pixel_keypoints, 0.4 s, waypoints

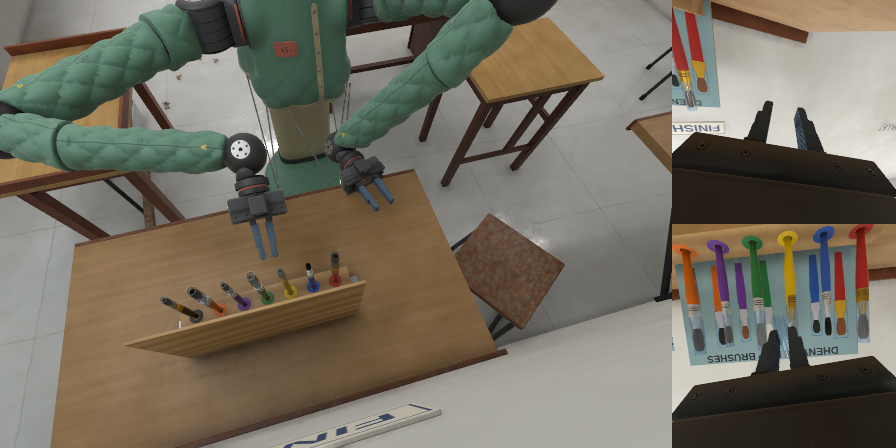R -139 59 654, 24 97 -2, 94 -22 25, 13. L 114 -54 786, 50 75 -43, 87 -45 21, 32. Base. Camera 807, 0 -45 -89

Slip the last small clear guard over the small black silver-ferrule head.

R457468506462548430475543423 L520417500552460499537472501 B500500500
